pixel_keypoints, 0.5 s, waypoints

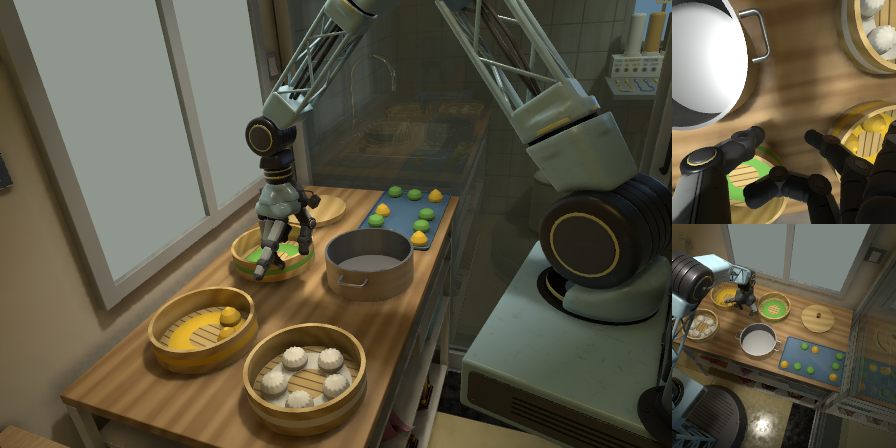R -101 67 1068, 12 92 38, -62 36 -69, 53, tips 0 -38 176, 30 128 154, 0 39 179, -30 -25 119. Camera 654, -8 -89 -45

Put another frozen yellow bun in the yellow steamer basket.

R507426618521485612499500619t500500500i500500500m500500500r500500500
